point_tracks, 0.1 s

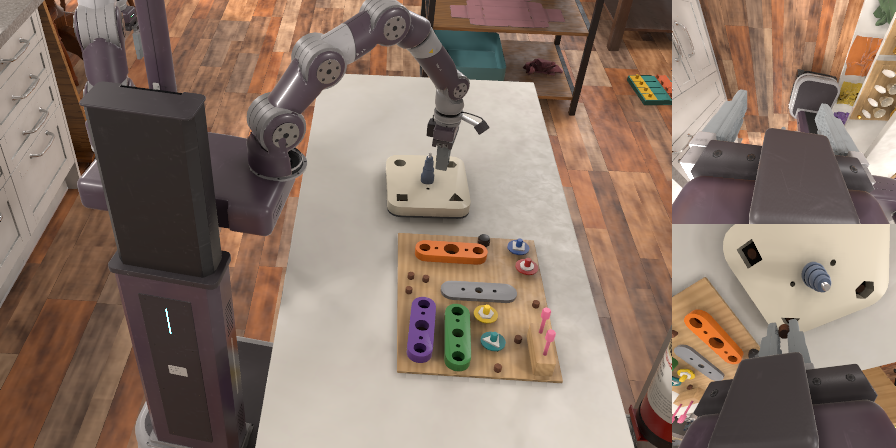R 269 -155 1863, -1 77 64, 31 -60 74, 15. L -577 -467 1989, -2 77 64, 98 15 -16, 94. Base. Camera 1219, 1 -76 -64
0: (446.5, 120.9, 1.787)
1: (440.1, 165.4, 1.850)
2: (442.9, 157.9, 1.876)
10: (113.5, 7.6, 1.912)
11: (141.1, 52.5, 1.980)
12: (101.8, 47.6, 1.998)
base: (0.000, 0.000, 0.000)

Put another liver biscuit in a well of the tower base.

0: (432.7, 107.0, 1.818)
1: (426.6, 150.9, 1.883)
2: (429.3, 144.1, 1.907)
10: (113.4, 7.7, 1.912)
11: (141.0, 52.5, 1.980)
12: (101.8, 47.7, 1.998)
